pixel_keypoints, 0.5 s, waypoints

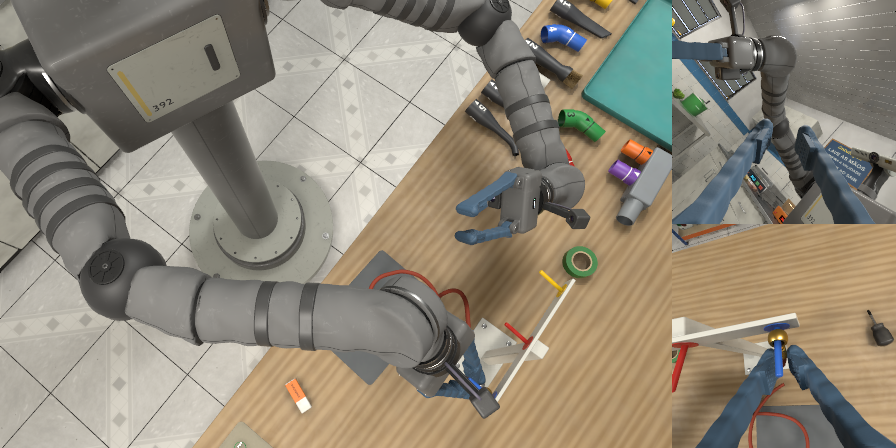R 193 229 746, 48 49 73, -61 79 -13, 9. L 196 -2 751, -75 27 -60, -5 -93 -35, 26. Camera 1025, -2 -29 -96

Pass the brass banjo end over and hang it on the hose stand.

R602695499640709501620755497 L675467500
